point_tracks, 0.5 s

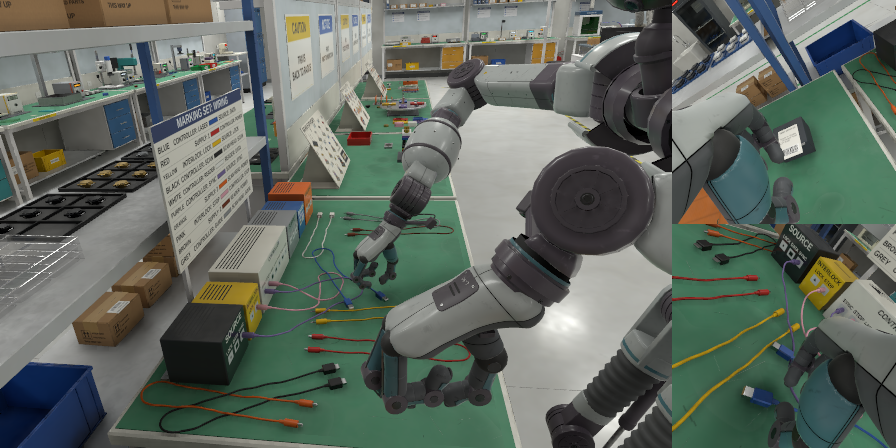R 102 161 1234, 5 91 41, -92 20 -34, 10, tips 24 36 133, 26 80 135, 9 54 93. L 96 186 477, 4 92 40, 100 -6 2, 10, tips 24 -37 133, 26 -80 135, 9 -54 93. Base. Camera 675, -5 -91 -40
0: (373.3, 243.4, 1.185)
1: (379.0, 282.9, 1.239)
2: (368.7, 285.7, 1.228)
3: (0.024, 0.036, 0.133)
4: (0.026, 0.080, 0.135)
5: (0.009, 0.054, 0.093)
10: (434.3, 306.2, 0.429)
11: (444.1, 405.3, 0.477)
12: (415.1, 407.2, 0.477)
13: (0.024, -0.037, 0.133)
14: (0.026, -0.080, 0.135)
15: (0.009, -0.054, 0.093)
base: (0.000, 0.000, 0.000)

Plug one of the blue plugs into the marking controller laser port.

0: (373.9, 252.1, 1.195)
1: (379.6, 291.0, 1.248)
2: (369.3, 293.9, 1.238)
4: (0.026, 0.080, 0.136)
10: (434.5, 305.8, 0.429)
11: (444.1, 404.8, 0.477)
12: (415.5, 406.7, 0.477)
